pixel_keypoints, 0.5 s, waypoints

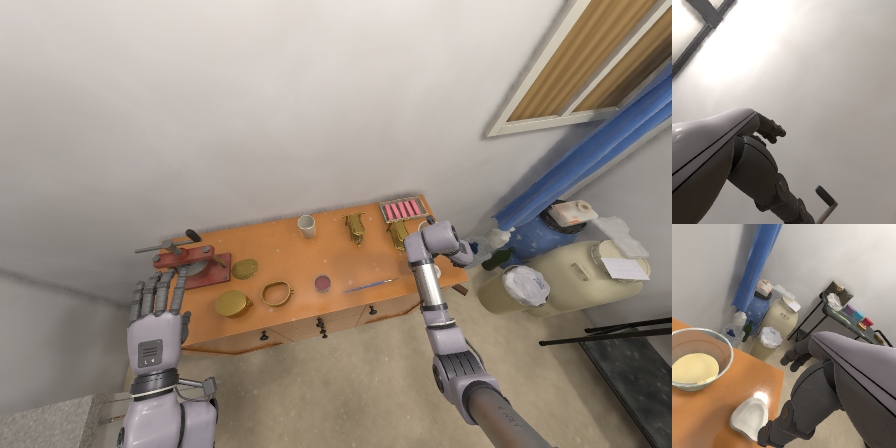R 377 111 767, -1 49 87, 100 -4 3, 83, tips 15 -2 124, 25 96 126, 5 96 125, -11 40 66, -27 38 59. L -329 154 478, -30 -44 85, -11 90 43, 96, tips 15 12 123, 26 -105 124, 5 -106 125, -16 -106 122, -40 -102 103. Base. Head -10 58. Camera 852, 0 -53 -85

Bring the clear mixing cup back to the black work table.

R639527485603542492626531509t500500500i500499500m500500500r500500500l500499500 L326683499 B500500500 E500500
